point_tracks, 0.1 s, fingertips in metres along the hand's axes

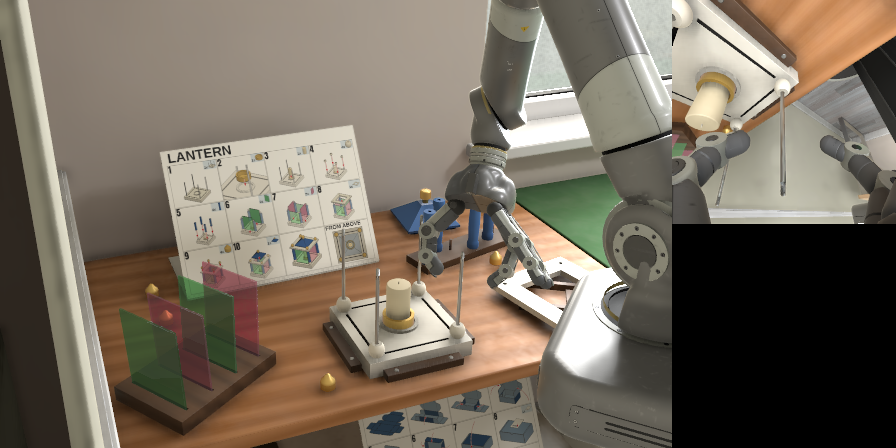R 208 78 1309, -21 97 -8, 89 16 -43, 74, tips 0 -48 169, 30 124 157, 0 49 172, -30 124 157. Base. Camera 793, -1 -90 -44
0: (478.3, 199.1, 1.319)
1: (436.0, 265.9, 1.330)
2: (491.8, 276.7, 1.289)
3 thumb: (0.000, -0.048, 0.169)
4 index: (0.030, 0.124, 0.157)
5 middle: (0.000, 0.049, 0.172)
6 ring: (-0.030, 0.124, 0.157)
base: (0.000, 0.000, 0.000)

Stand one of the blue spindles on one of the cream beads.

0: (478.3, 199.1, 1.319)
1: (414.0, 261.6, 1.347)
2: (515.9, 281.4, 1.272)
3 thumb: (0.000, -0.089, 0.177)
4 index: (0.030, 0.125, 0.157)
5 middle: (0.000, 0.090, 0.179)
